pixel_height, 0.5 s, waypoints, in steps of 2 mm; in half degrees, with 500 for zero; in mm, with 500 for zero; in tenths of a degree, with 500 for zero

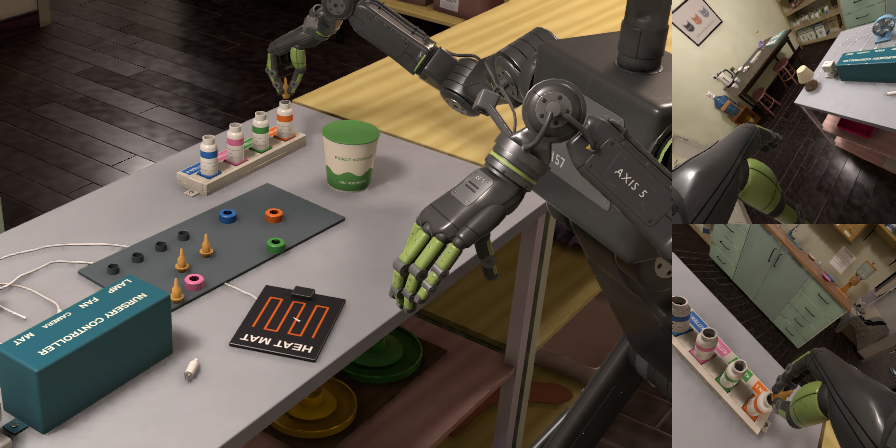R -67 849 2093, -1 100 0, -92 -1 40, 4, tips 15 36 124, 24 53 125, 6 58 126, -10 43 55, -22 42 51. L 148 654 1060, 0 100 0, 90 0 43, 96, tips 15 12 123, 21 -106 124, 4 -106 125, -13 -107 122, -28 -104 102. Base. Camera 1840, 2 48 88, 100 -4 0

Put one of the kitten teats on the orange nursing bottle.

R284092489504500504496t502510497i499495498m500492496r500500500l501500500 L445280593500500500500 B500500500
